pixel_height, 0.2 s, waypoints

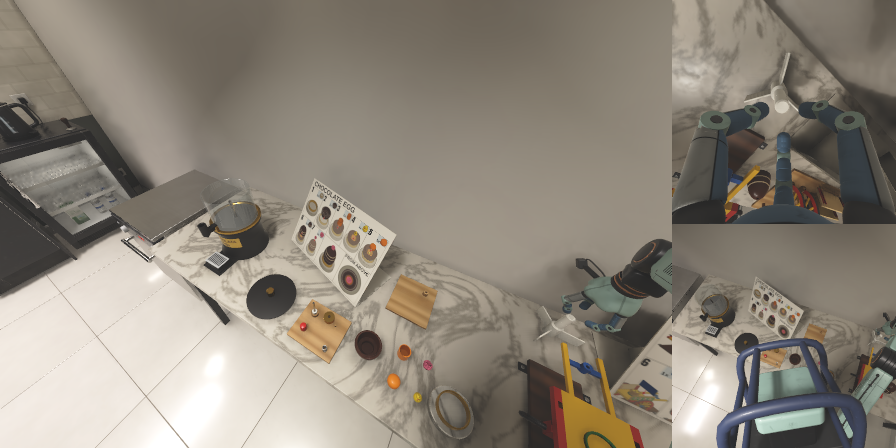R 681 603 290, 10 99 8, 93 -6 -37, 40, tips 0 -28 147, 24 14 147, -24 14 146. Base. Camera 744, 0 68 74, 100 0 0

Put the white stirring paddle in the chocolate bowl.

R580312139500500500501i500500500m500500500 B500500500
